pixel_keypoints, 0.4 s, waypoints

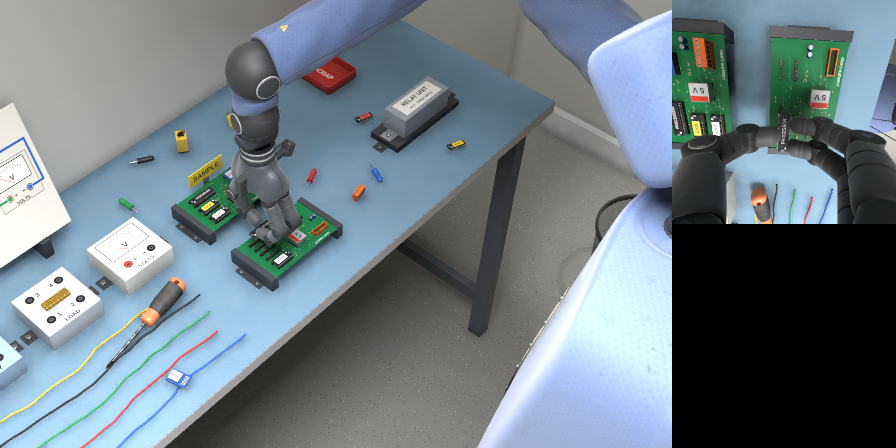R -130 6 1774, -1 67 74, 74 50 -45, 8, tips 0 -16 159, 15 15 160, -15 14 160. Base. Camera 1373, 1 -68 -74

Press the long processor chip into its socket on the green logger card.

R423443506423508505431517507t500508495i500493497m500494497 B500500501
